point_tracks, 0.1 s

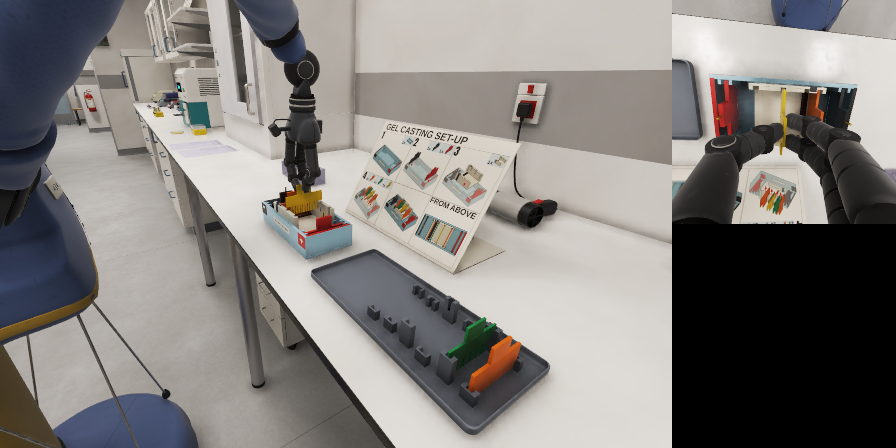R -82 -104 824, -3 88 48, -54 -42 73, 0, tips 0 -11 176, 15 10 178, -15 10 178. Base. Camera 397, -1 -91 -42
0: (302.0, 134.8, 0.767)
1: (304.5, 183.5, 0.817)
2: (300.8, 181.0, 0.832)
3: (0.000, -0.011, 0.176)
4: (0.015, 0.010, 0.178)
5: (-0.015, 0.010, 0.178)
base: (0.000, 0.000, 0.000)

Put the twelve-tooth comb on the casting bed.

0: (302.2, 137.4, 0.767)
1: (304.5, 185.8, 0.819)
2: (300.8, 183.0, 0.833)
3: (0.000, 0.006, 0.168)
4: (0.015, -0.005, 0.171)
5: (-0.015, -0.005, 0.171)
